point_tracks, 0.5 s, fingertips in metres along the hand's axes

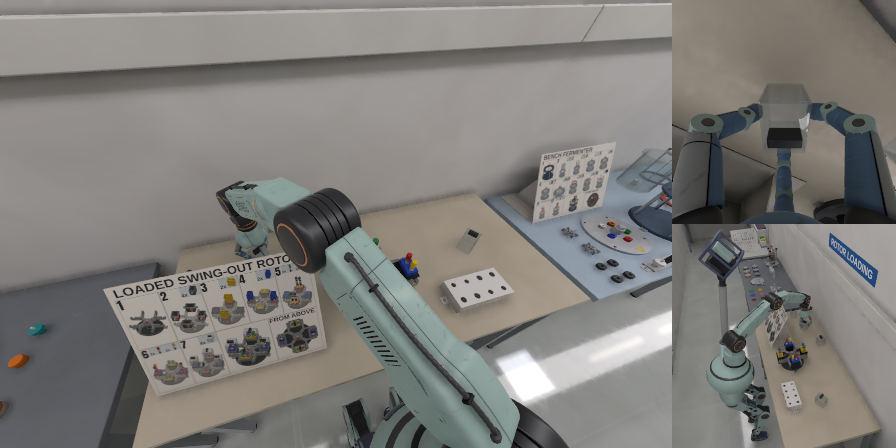R -261 105 768, 0 69 73, 94 -24 23, 54, tips 0 -34 146, 31 18 146, -30 17 146. Base. Camera 683, 0 -69 -73
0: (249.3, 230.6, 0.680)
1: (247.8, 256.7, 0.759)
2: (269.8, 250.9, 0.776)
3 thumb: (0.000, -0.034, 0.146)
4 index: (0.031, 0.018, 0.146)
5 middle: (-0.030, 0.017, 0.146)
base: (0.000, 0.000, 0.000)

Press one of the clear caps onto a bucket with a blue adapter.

0: (259.4, 221.8, 0.638)
1: (259.0, 249.8, 0.719)
2: (277.5, 245.0, 0.732)
3 thumb: (0.000, -0.028, 0.145)
4 index: (0.024, 0.013, 0.144)
5 middle: (-0.023, 0.014, 0.144)
